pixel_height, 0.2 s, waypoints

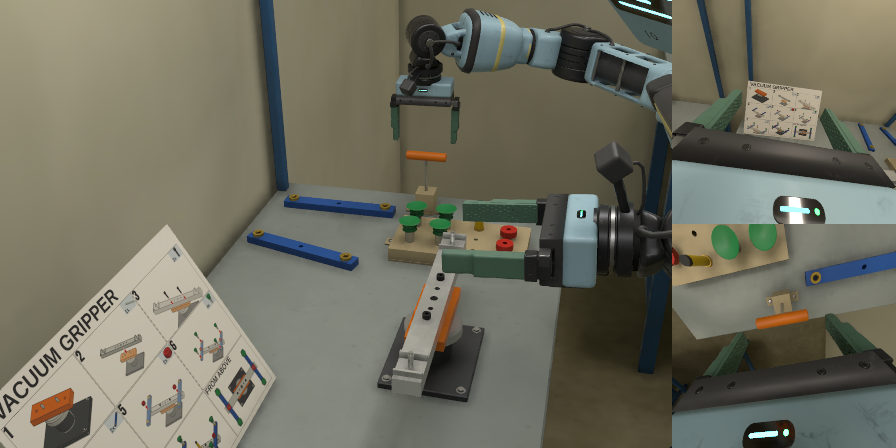R 153 647 1540, 0 100 1, -96 0 27, 109. L 107 388 672, -96 8 29, 29 9 95, 110. Base. Camera 825, -2 48 88, 100 5 0

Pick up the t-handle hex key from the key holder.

R424136173500501500500 B500500500
